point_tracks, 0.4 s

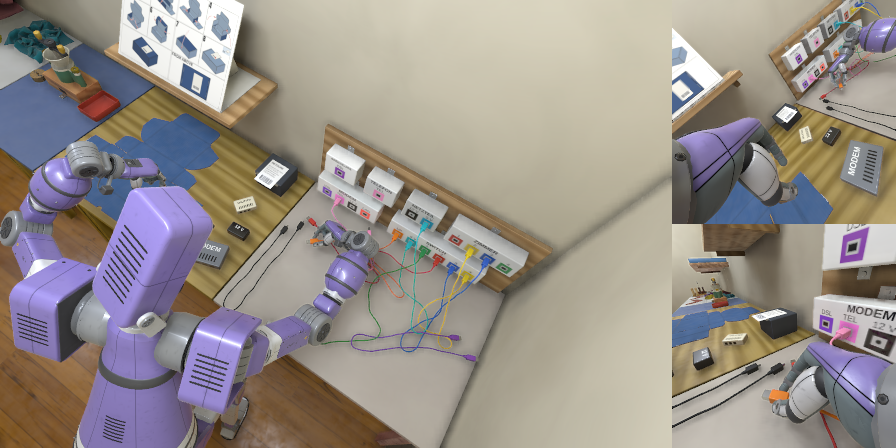R -69 57 1361, -68 44 58, -15 -86 48, 4, tips 16 34 125, 16 61 125, 7 45 63, -10 43 56. L -536 -100 1145, -9 50 86, -77 51 -38, 15, tips 15 -25 124, 15 -68 125, 6 -43 75, -10 -40 67. Base. Camera 1251, 10 -50 -86
0: (338.9, 224.2, 1.291)
1: (315.6, 242.4, 1.355)
2: (314.7, 236.3, 1.366)
3: (0.016, 0.034, 0.125)
4: (0.016, 0.061, 0.125)
5: (0.007, 0.045, 0.063)
6: (-0.010, 0.043, 0.056)
10: (138.9, 163.1, 1.042)
11: (147.0, 191.9, 1.138)
12: (158.4, 186.2, 1.152)
13: (0.015, -0.025, 0.124)
14: (0.015, -0.068, 0.125)
15: (0.006, -0.043, 0.075)
16: (-0.010, -0.040, 0.067)
base: (0.000, 0.000, 0.000)

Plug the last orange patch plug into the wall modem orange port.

0: (339.3, 222.6, 1.282)
1: (315.8, 240.4, 1.347)
2: (315.1, 235.3, 1.357)
3: (0.016, 0.040, 0.123)
4: (0.016, 0.054, 0.123)
6: (-0.010, 0.043, 0.057)
10: (138.9, 163.1, 1.042)
11: (146.9, 191.9, 1.138)
12: (158.5, 186.1, 1.152)
13: (0.015, -0.025, 0.125)
14: (0.016, -0.068, 0.126)
15: (0.006, -0.043, 0.074)
